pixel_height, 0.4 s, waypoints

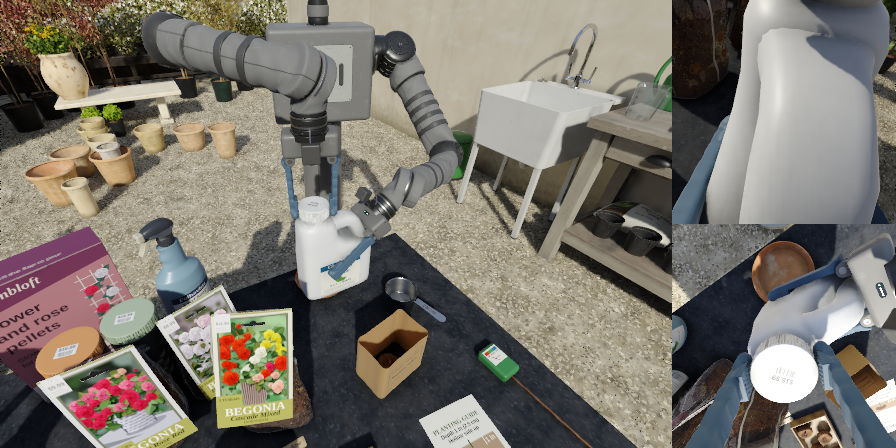R -47 364 553, 0 100 0, 100 0 10, 60. L -27 512 563, -75 52 -40, -47 -1 88, 89. Camera 658, 0 59 81, 100 0 0

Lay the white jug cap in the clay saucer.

R313206296500499500490 L325257148499500500491
